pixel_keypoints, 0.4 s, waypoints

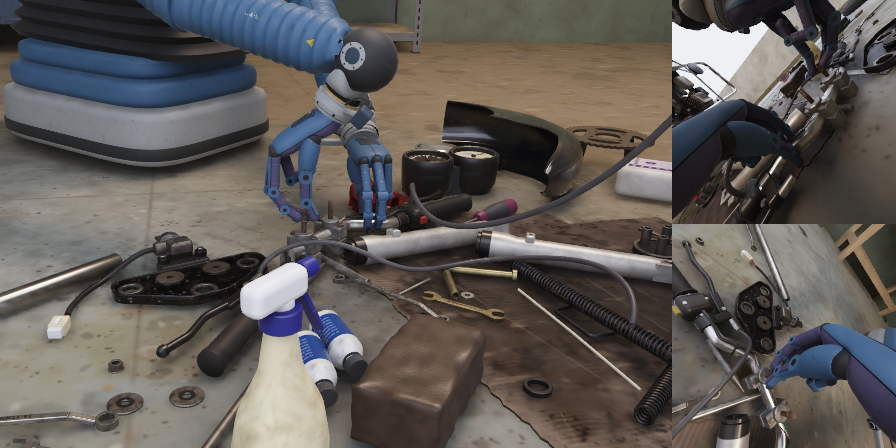R -46 -19 1008, 6 92 38, -99 2 11, 9, tips 15 28 144, 23 52 141, 6 52 142, -9 35 58. L 54 -3 1126, 9 99 -7, -24 9 97, 18, tips 14 -25 145, 23 -58 142, 6 -58 142, -9 -35 58. Camera 442, 3 -93 -37

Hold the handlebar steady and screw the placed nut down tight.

R462361502475480501461480501t501515499i499495498m499492496r500500500 L525388501530497494534495507t502471497i497515494m499515492r500499501
